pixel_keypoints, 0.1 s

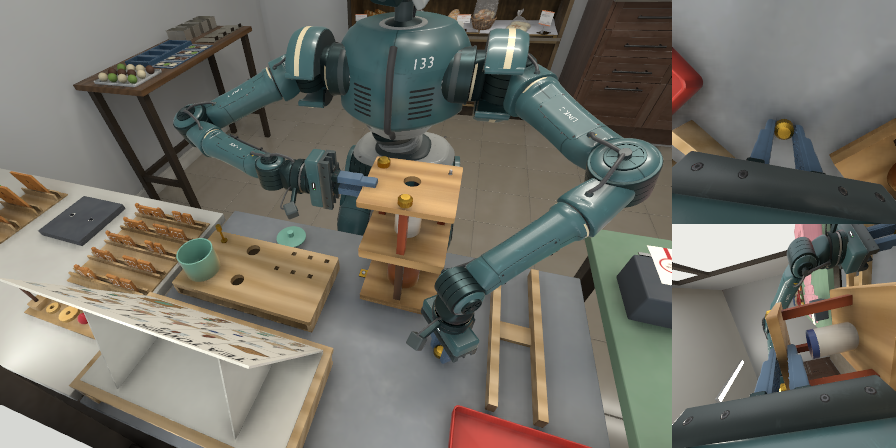R 65 -70 644, 94 18 -29, 8 72 69, 12. L 214 256 698, 7 72 70, -35 -64 69, 25. Base. Camera 1418, -7 -72 -69

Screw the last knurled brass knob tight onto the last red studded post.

R475430500533437506534449494 L615629475600666473609688483 B500500500
